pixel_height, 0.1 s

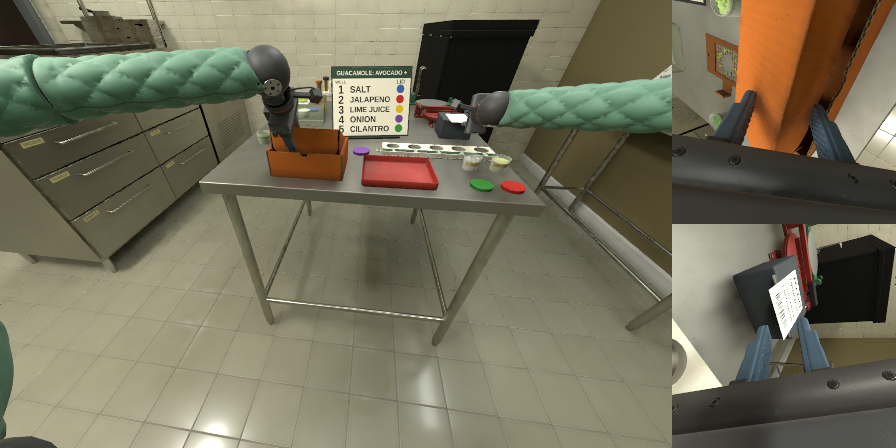R 458 240 885, 14 35 93, 7 -94 34, 28. L -119 233 677, 8 81 59, -11 59 -80, 58. Base. Camera 346, 0 63 78, 100 0 0

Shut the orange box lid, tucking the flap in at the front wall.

R465122086500500499500 L293136112500500500499 B500500500
